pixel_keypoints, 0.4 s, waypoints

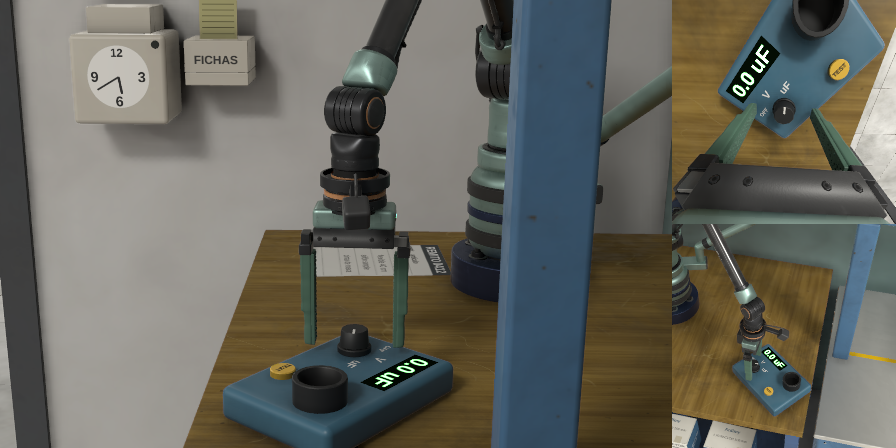R 19 114 994, 0 96 27, -100 -2 9, 80. Camera 1232, 0 -96 -27

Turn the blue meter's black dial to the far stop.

R518428487
